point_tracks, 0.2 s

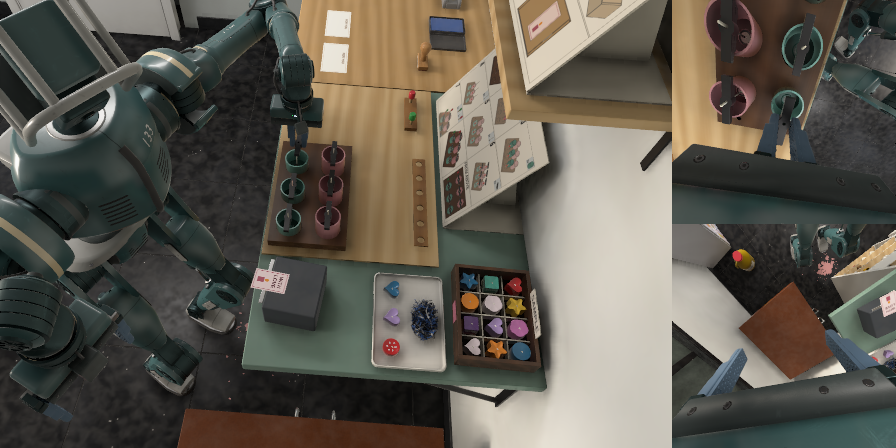R -328 202 704, -4 54 84, 48 -73 49, 110. L -87 -194 1205, -4 53 85, -100 -9 1, 16. Base. Camera 1031, 4 -54 -84
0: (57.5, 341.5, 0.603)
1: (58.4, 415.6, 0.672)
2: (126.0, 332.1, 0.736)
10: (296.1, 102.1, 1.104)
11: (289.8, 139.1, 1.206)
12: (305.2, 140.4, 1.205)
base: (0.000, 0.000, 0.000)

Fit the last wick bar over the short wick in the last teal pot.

0: (57.6, 341.3, 0.603)
1: (58.5, 415.5, 0.672)
2: (126.1, 332.0, 0.736)
10: (294.0, 104.4, 1.104)
11: (288.8, 141.4, 1.206)
12: (301.7, 142.5, 1.205)
